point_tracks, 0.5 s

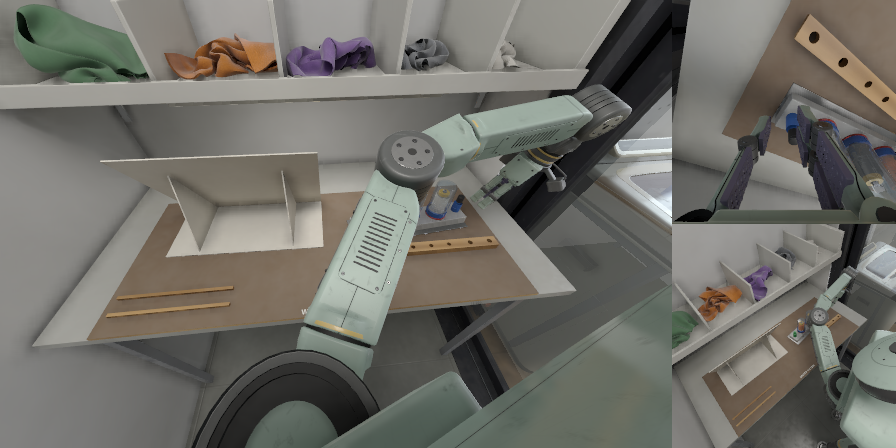R 403 -75 605, -19 49 85, -77 46 -43, 30. Base. Head -24 47. Camera 1308, 0 -68 -73
0: (524.7, 163.5, 0.503)
1: (488.7, 191.4, 0.616)
2: (479.6, 199.0, 0.594)
base: (0.000, 0.000, 0.000)
head: (-0.421, 0.821)

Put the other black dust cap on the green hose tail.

0: (528.6, 171.4, 0.507)
1: (492.1, 197.6, 0.620)
2: (483.2, 205.4, 0.599)
